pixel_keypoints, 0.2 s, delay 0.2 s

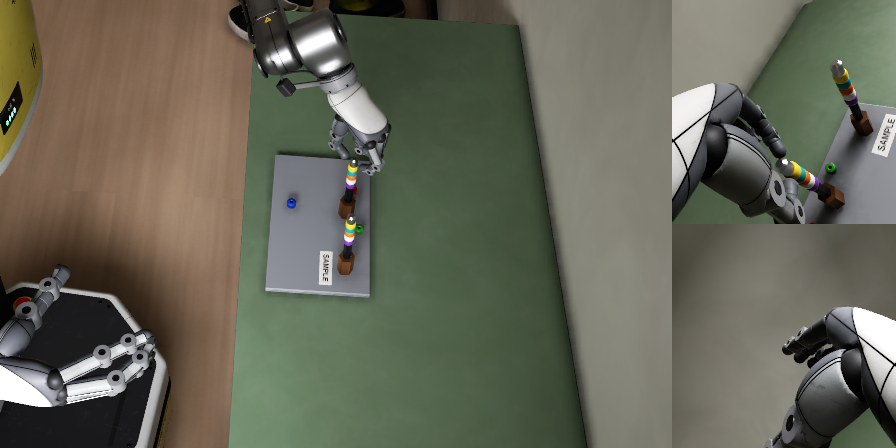R -241 85 1015, 64 -63 44, 77 57 -29, 104, tips 9 -10 133, 25 112 135, 7 113 135, -11 113 131. L 30 -103 1689, -9 59 80, -79 -54 31, 12, tips 16 -31 122, 18 -71 124, 7 -47 80, -11 -43 71. Base. Camera 1444, 9 -59 -80

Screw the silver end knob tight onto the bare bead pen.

R172747500222570500307678500 L525336500511402500522414501t501495500i501505500m500500500r500500500 B500500500
